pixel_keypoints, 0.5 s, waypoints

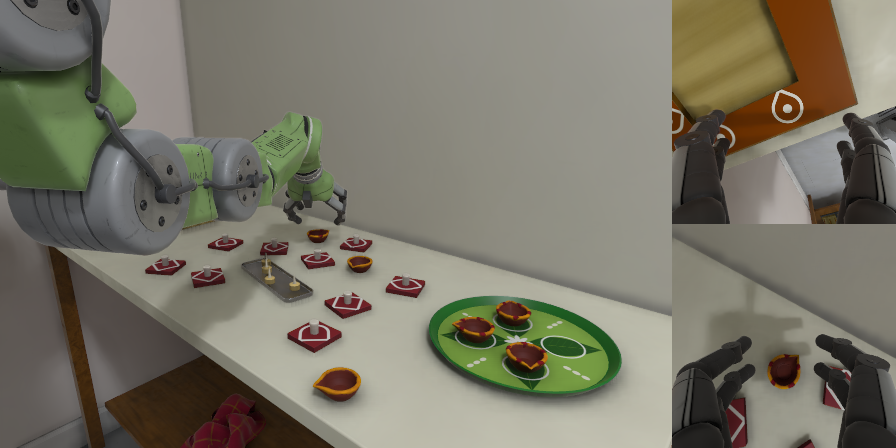R -39 -25 1044, 10 51 86, 99 3 -14, 71, tips 18 -44 147, 18 43 147, -18 44 146, -18 -44 146. L -563 -28 1069, 3 94 34, 34 31 -89, 126, tips 18 74 147, 18 -74 147, -18 -74 147, -18 74 147. Base. Camera 360, -1 -95 -31

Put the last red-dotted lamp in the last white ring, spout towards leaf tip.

R474454509467498506496499510t500513500i500487500m500487500r500513500 L242403500250495500257467500 B500500500
